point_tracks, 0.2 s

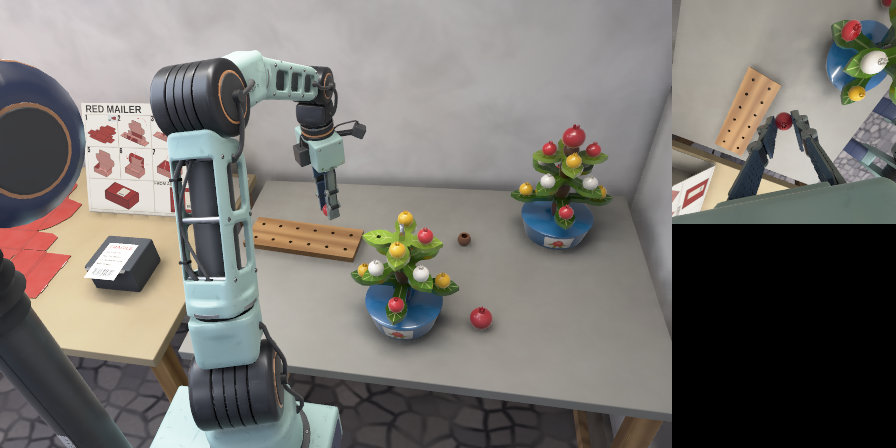R -16 -40 1126, 10 75 66, 47 54 -69, 27. Base. Camera 890, -10 -76 -64
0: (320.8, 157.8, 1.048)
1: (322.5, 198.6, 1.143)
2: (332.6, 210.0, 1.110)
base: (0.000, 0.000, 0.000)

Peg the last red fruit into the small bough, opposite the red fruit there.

0: (332.3, 155.2, 1.001)
1: (333.8, 199.2, 1.093)
2: (343.1, 209.2, 1.065)
